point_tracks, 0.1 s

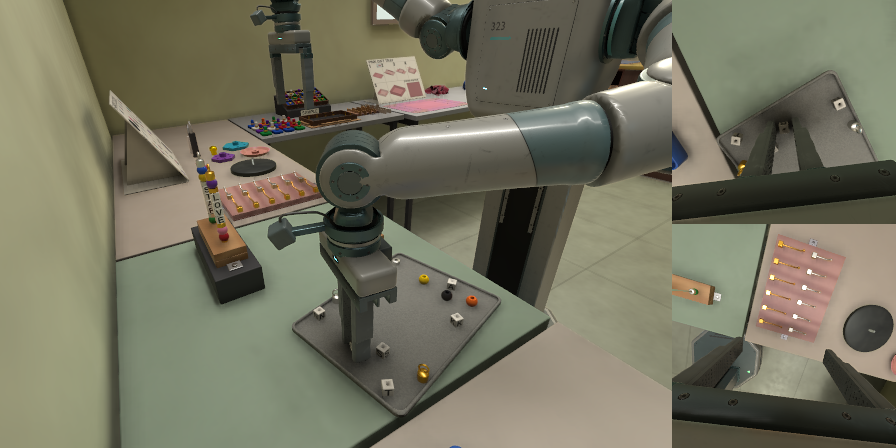R -111 -328 922, 4 88 47, -62 -35 70, 128. L 28 169 489, 4 88 47, -37 -43 82, 26. Base. Camera 400, -4 -88 -47
0: (288.8, 51.1, 0.866)
1: (309.2, 103.9, 0.871)
2: (279.5, 98.4, 0.974)
10: (353.4, 273.5, 0.432)
11: (348.2, 330.7, 0.508)
12: (361.8, 353.7, 0.470)
base: (0.000, 0.000, 0.000)

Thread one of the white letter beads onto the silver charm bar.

0: (288.7, 51.1, 0.866)
1: (309.1, 103.9, 0.871)
2: (279.4, 98.5, 0.974)
10: (353.2, 273.5, 0.432)
11: (350.2, 334.5, 0.501)
12: (359.0, 349.5, 0.476)
